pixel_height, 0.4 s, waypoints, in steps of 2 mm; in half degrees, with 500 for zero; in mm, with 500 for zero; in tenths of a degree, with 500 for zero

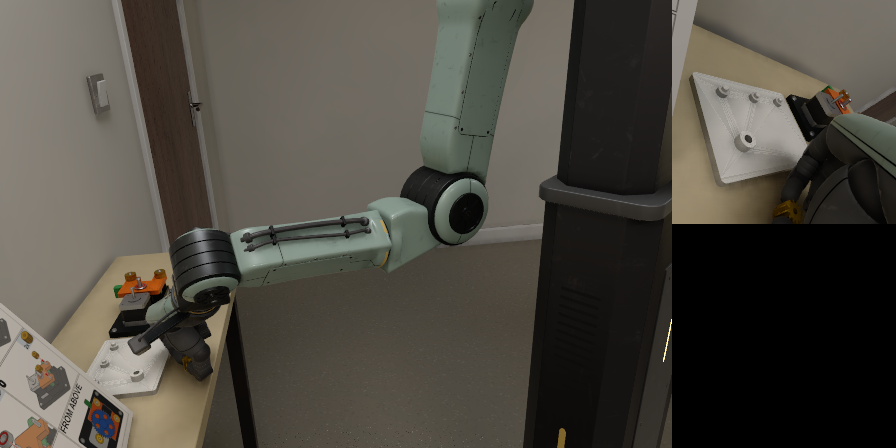R -250 470 645, 7 98 16, -69 -7 72, 6, tips 22 37 128, 24 71 130, 8 53 89, -13 49 79. Base. Camera 1313, -2 36 93, 100 6 0

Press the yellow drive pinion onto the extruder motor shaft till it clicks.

R190365421500500500494t500506498i501495499m500499493r500500495 B500500500
